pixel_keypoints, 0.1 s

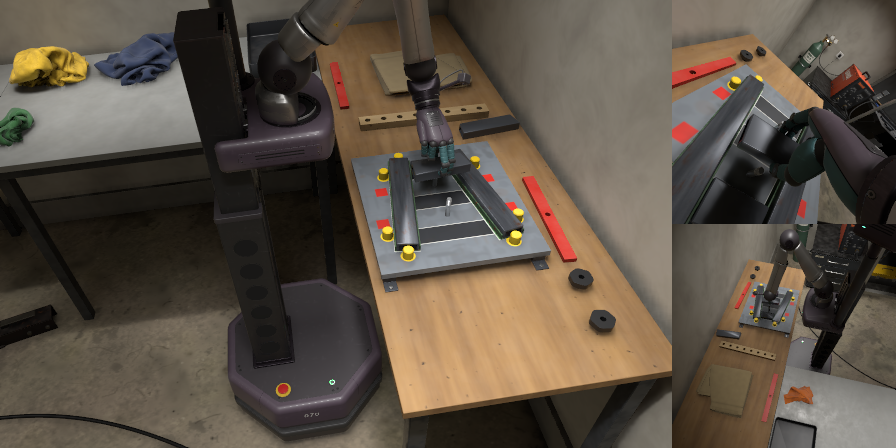R 253 -147 1322, 8 77 64, 22 61 -76, 45, tips 15 17 124, 24 77 126, 7 77 126, -10 43 56, -22 42 51. Base. Camera 1804, -6 -72 -70

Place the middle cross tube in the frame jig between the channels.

R609364496603420492609436500t502533490i498483497m499483495r500500500l500500500 B500500500
